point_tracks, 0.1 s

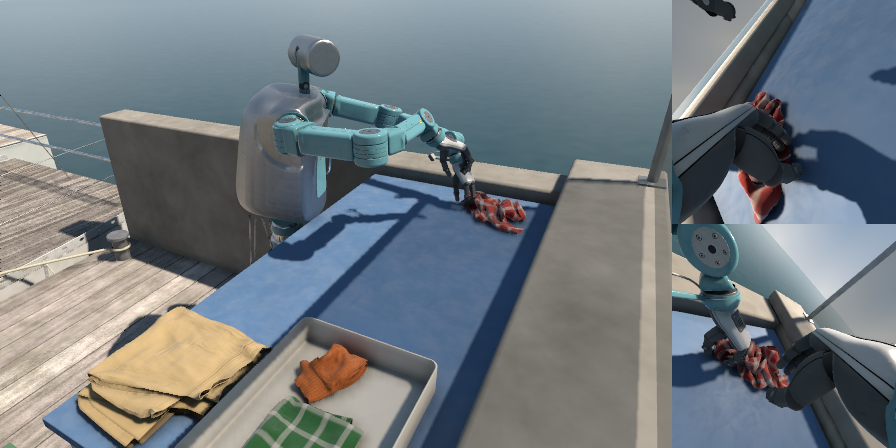R 397 -174 1575, 20 87 45, 97 -24 4, 32, tips 15 23 124, 22 70 125, 4 70 125. L 459 -87 1742, 2 89 46, -40 -41 82, 32, tips 15 -23 124, 21 -70 126, 4 -70 126. Base. Camera 752, -3 -89 -46
0: (451.8, 135.8, 1.522)
1: (447.6, 172.3, 1.574)
2: (462.6, 168.5, 1.577)
3: (0.015, 0.023, 0.124)
4: (0.022, 0.070, 0.125)
5: (0.004, 0.070, 0.125)
10: (464.0, 168.4, 1.687)
11: (456.3, 196.7, 1.764)
12: (465.1, 202.0, 1.721)
13: (0.015, -0.023, 0.124)
14: (0.021, -0.070, 0.126)
15: (0.004, -0.070, 0.126)
base: (0.000, 0.000, 0.000)

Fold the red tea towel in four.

0: (451.8, 135.8, 1.522)
1: (447.7, 172.3, 1.574)
2: (462.6, 168.5, 1.576)
10: (463.7, 168.3, 1.691)
11: (456.6, 197.1, 1.764)
12: (465.4, 202.1, 1.720)
13: (0.016, -0.023, 0.124)
15: (0.004, -0.070, 0.125)
